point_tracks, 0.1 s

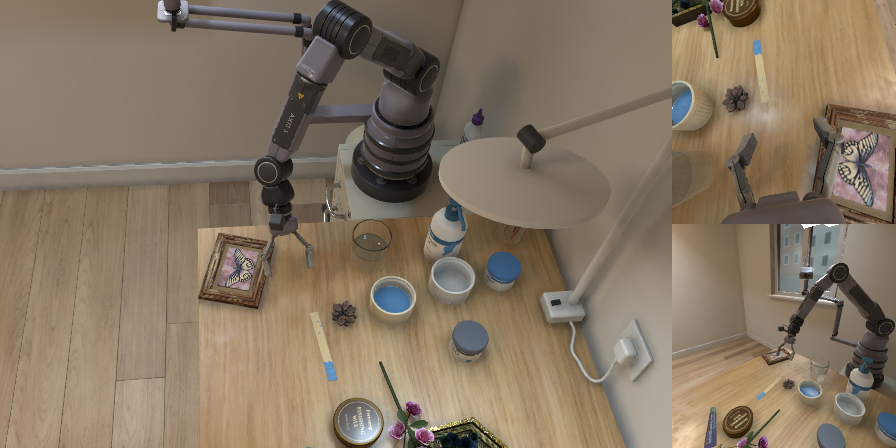R -91 85 1406, 13 95 28, -96 19 -22, 71. Camera 1232, 8 -61 -79
0: (279.1, 207.9, 1.373)
1: (310.8, 262.0, 1.416)
2: (265.4, 271.6, 1.396)

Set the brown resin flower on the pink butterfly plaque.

0: (290.5, 218.1, 1.360)
1: (326.8, 267.8, 1.410)
2: (284.0, 283.9, 1.381)
